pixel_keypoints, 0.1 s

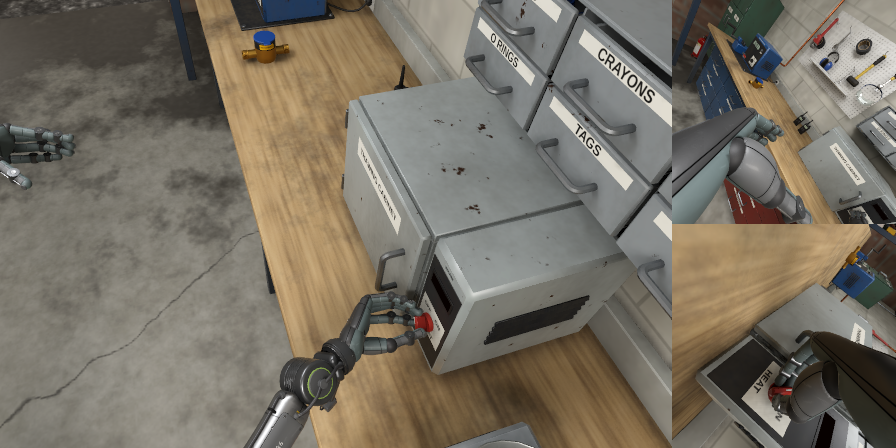R 151 196 953, 99 -3 15, -14 -62 77, 16, tips 16 37 148, 25 67 149, 5 73 149, -15 61 145, -33 64 130. L -542 -119 924, 94 32 9, -16 68 -72, 114, tips 18 13 147, 25 -124 148, 5 -124 149, -15 -125 145, -33 -123 122. Camera 1867, 3 -62 -78

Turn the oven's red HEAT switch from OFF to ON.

R516653498578660504574639495t502501500i500495500m500499500r500500500l500500500 L149371499189436499231374499
